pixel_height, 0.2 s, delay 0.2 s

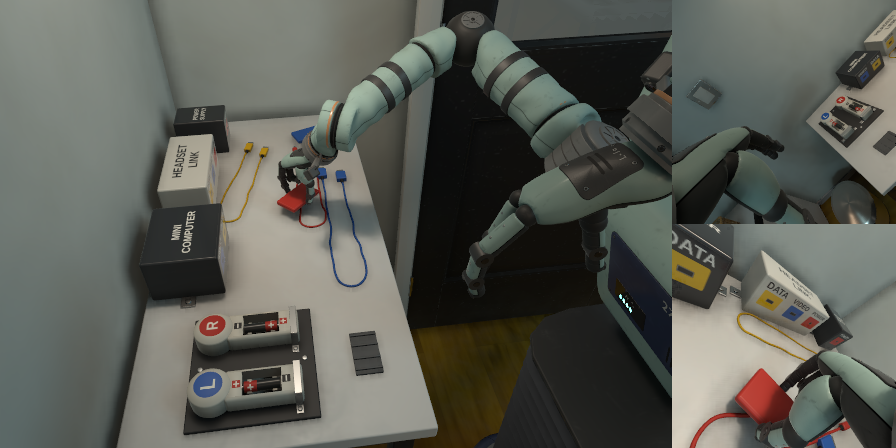R -87 595 774, 0 100 0, -80 0 60, 27, tips 13 11 104, 12 64 105, 6 37 56. L 150 283 268, 0 100 0, 99 0 14, 81, tips 13 10 103, 18 -89 104, 3 -90 105. Base. Camera 628, -1 66 75, 100 2 0

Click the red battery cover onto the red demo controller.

R295181060500500500485t501511499i501488498m500501497 L535268345500500500500 B500500500
